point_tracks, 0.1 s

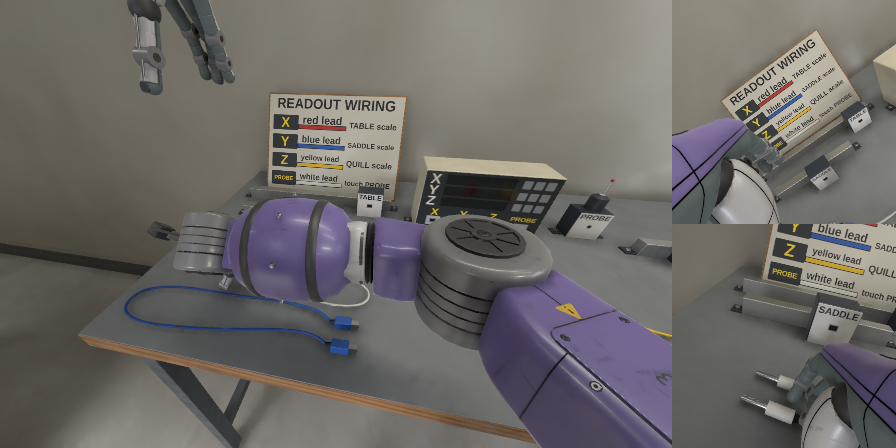R -198 95 501, -34 69 64, 34 -54 77, 40, tips 15 9 116, 15 85 116, 6 43 75, -10 40 66. L -156 -163 263, 0 82 58, -18 57 -80, 96, tips 15 12 123, 21 -106 124, 4 -106 125, -13 -107 122. Base. Camera 379, 0 -82 -58
0: (246.1, 229.8, 0.425)
1: (230.5, 278.7, 0.478)
2: (249.1, 259.0, 0.524)
3: (0.015, 0.009, 0.116)
4: (0.015, 0.085, 0.116)
5: (0.006, 0.043, 0.075)
6: (-0.010, 0.040, 0.066)
10: (142.0, -100.2, 0.194)
11: (150.3, 78.8, 0.216)
12: (222.5, 71.3, 0.309)
13: (0.015, 0.012, 0.123)
14: (0.021, -0.106, 0.124)
15: (0.004, -0.106, 0.125)
16: (-0.013, -0.107, 0.122)
base: (0.000, 0.000, 0.000)

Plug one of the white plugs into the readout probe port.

0: (247.1, 233.5, 0.429)
1: (231.5, 281.5, 0.483)
2: (249.8, 261.6, 0.529)
3: (0.014, 0.008, 0.116)
10: (141.8, -100.5, 0.194)
11: (150.1, 78.7, 0.216)
12: (222.5, 71.2, 0.309)
